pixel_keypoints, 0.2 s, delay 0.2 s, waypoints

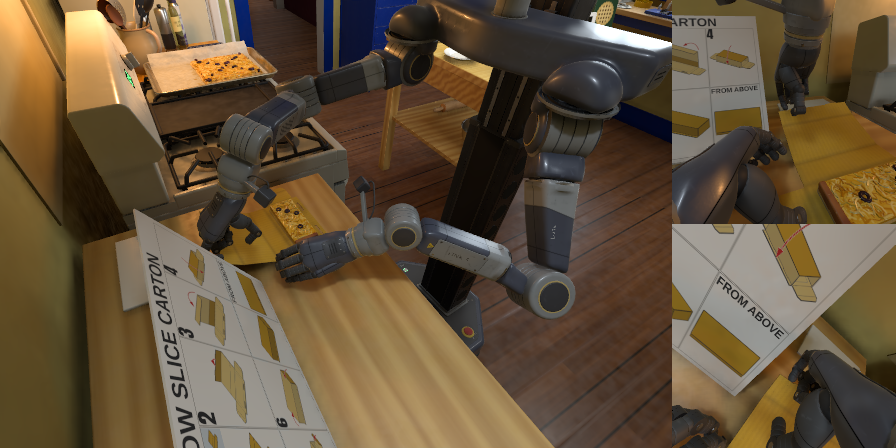R -198 55 711, 17 62 77, -82 52 -23, 30, tips 16 17 107, 16 81 107, 6 43 74, -10 40 67, -21 39 59. L -79 67 754, -51 27 82, 81 -19 56, 71, tips 15 -4 124, 21 -89 126, 4 -90 125, -12 -90 122, -27 -90 109. Base. Camera 1499, 2 -72 -69

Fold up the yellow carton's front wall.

R384466491416519491396536490t500500500i502488498m500500500r500500500l499500500 L489530508478542504444556508t489498500i500500500m500500500r500500500l500499500 B500500500
